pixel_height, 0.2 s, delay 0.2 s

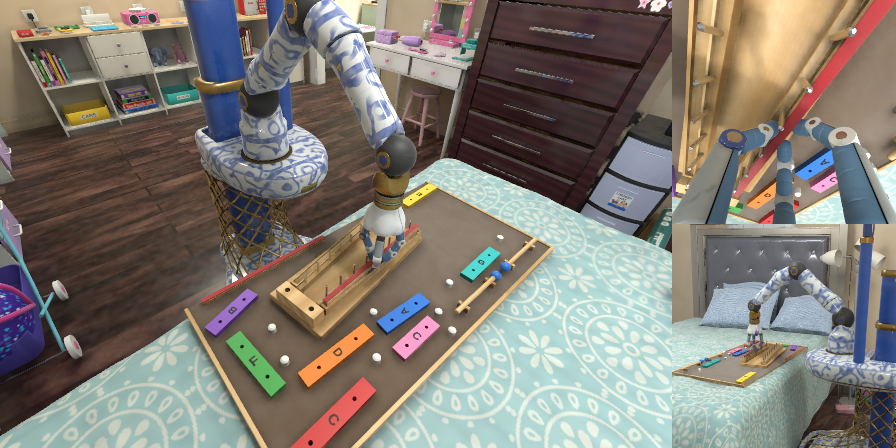R 103 527 518, -4 100 -6, 73 -1 -69, 17, tips 0 -13 148, 16 10 146, -15 9 146. Base. Camera 597, 1 64 77, 100 -1 0

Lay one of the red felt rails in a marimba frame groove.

R377257069500500500504t500497499i502501500m498501499
